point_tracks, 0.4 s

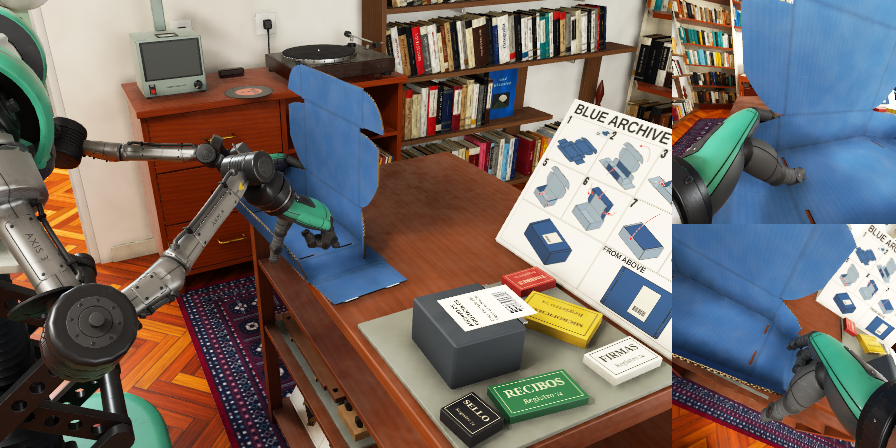R -54 46 1042, -5 81 59, 91 -21 37, 72, tips 16 -12 123, 15 106 124, 6 44 74, -10 40 66, -22 39 59. L -89 -72 1326, 62 76 -19, -79 58 -22, 72, tips 22 -7 125, 21 -96 125, 4 -92 125, -12 -88 121, -28 -90 109. Base. Camera 1298, -2 -89 -46
0: (306.3, 192.1, 0.971)
1: (280.3, 254.7, 1.025)
2: (328.2, 243.2, 1.059)
3: (0.016, -0.012, 0.123)
4: (0.015, 0.106, 0.124)
5: (0.006, 0.044, 0.074)
6: (-0.010, 0.040, 0.066)
7: (-0.022, 0.039, 0.059)
10: (263.8, 151.4, 1.348)
11: (278.9, 202.5, 1.316)
12: (311.6, 179.4, 1.336)
13: (0.022, -0.007, 0.125)
14: (0.021, -0.096, 0.125)
15: (0.004, -0.092, 0.125)
16: (-0.012, -0.088, 0.121)
17: (-0.028, -0.090, 0.109)
base: (0.000, 0.000, 0.000)

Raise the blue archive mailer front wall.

0: (304.8, 171.6, 1.045)
1: (282.0, 233.2, 1.093)
2: (327.3, 223.6, 1.125)
3: (0.015, -0.011, 0.123)
4: (0.015, 0.105, 0.124)
5: (0.006, 0.043, 0.074)
6: (-0.010, 0.040, 0.065)
7: (-0.021, 0.039, 0.059)
10: (264.2, 154.6, 1.350)
11: (278.2, 206.5, 1.317)
12: (312.5, 182.5, 1.338)
13: (0.015, -0.002, 0.125)
14: (0.021, -0.093, 0.126)
15: (0.004, -0.093, 0.125)
